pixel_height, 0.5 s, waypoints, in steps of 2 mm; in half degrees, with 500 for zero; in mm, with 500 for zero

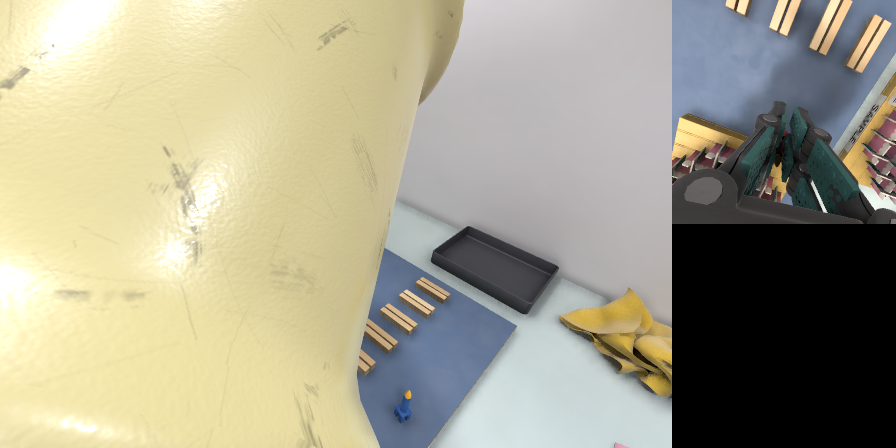R -121 338 699, 0 100 0, 63 1 78, 7. Camera 1229, 3 53 85, 100 -6 0

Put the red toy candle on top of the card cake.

R288169479500508500493
